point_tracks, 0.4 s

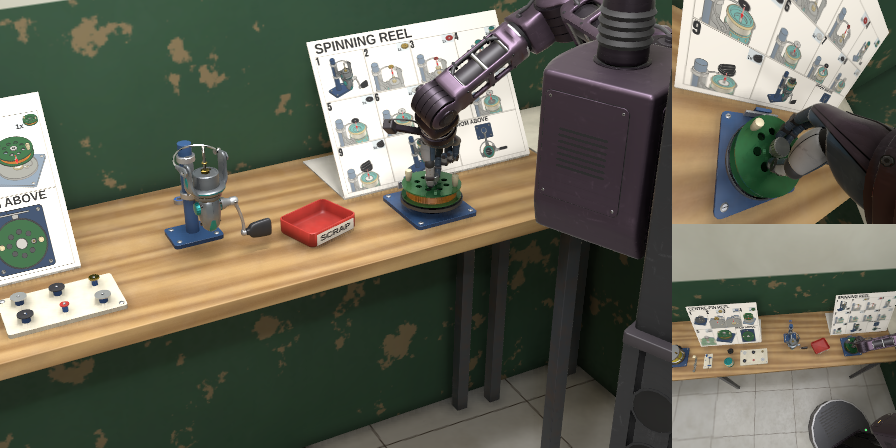R 174 -85 1815, 2 88 47, 21 -46 86, 26, tips 13 20 105, 20 59 105, 6 59 105, -9 34 54, -18 33 49. Base. Camera 1620, -2 -88 -48
0: (433.1, 113.8, 1.759)
1: (429.5, 181.3, 1.795)
2: (432.7, 170.6, 1.835)
3: (0.013, 0.020, 0.105)
4: (0.020, 0.059, 0.105)
5: (0.006, 0.059, 0.105)
6: (-0.009, 0.034, 0.054)
7: (-0.018, 0.033, 0.049)
base: (0.000, 0.000, 0.000)

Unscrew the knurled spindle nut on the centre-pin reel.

0: (432.3, 112.4, 1.758)
1: (420.6, 177.4, 1.805)
2: (440.7, 170.9, 1.827)
3: (0.013, 0.019, 0.105)
5: (0.006, 0.058, 0.105)
6: (-0.009, 0.034, 0.055)
7: (-0.017, 0.033, 0.050)
